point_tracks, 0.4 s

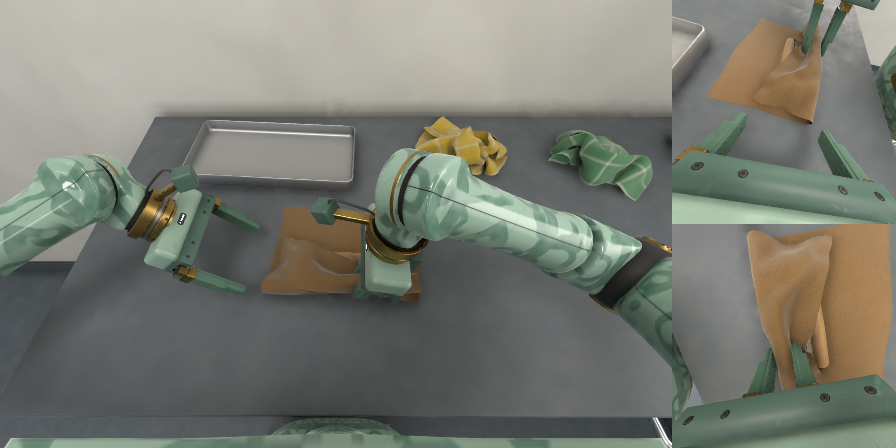R 39 87 455, -21 56 81, 5 -82 58, 22. L -145 49 475, 71 43 56, -5 82 -57, 100. Base. Head 0 55. Camera 1317, 0 -57 -82
0: (389.1, 240.0, 0.359)
1: (361.0, 294.3, 0.443)
2: (361.0, 268.1, 0.468)
10: (163.8, 220.5, 0.408)
11: (233.2, 290.3, 0.440)
12: (250.3, 222.8, 0.509)
base: (0.000, 0.000, 0.000)
head: (0.000, 0.960)

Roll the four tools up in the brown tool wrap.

0: (387.9, 236.0, 0.366)
1: (360.8, 291.8, 0.448)
2: (360.7, 268.8, 0.471)
10: (163.8, 220.4, 0.408)
11: (233.2, 290.2, 0.440)
12: (250.3, 222.7, 0.509)
